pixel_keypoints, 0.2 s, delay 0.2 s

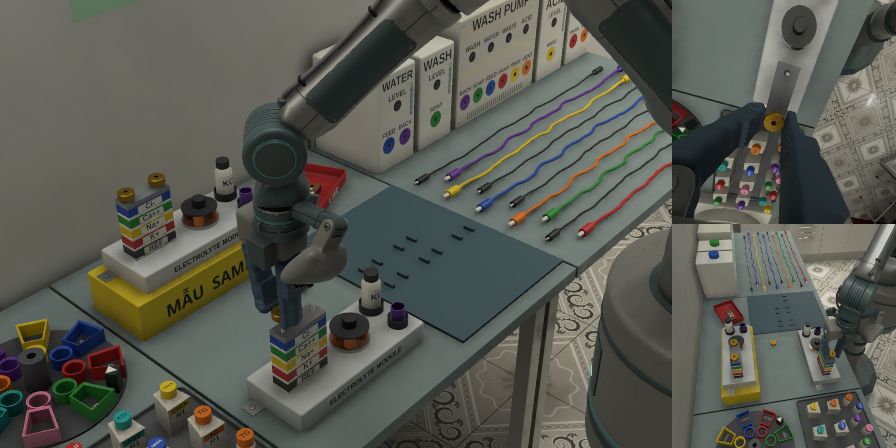R -62 116 1240, 3 84 54, 73 35 -58, 24. Base. Camera 943, -2 -83 -55

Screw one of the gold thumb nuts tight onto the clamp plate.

R447524503441631501463649504 B500500500
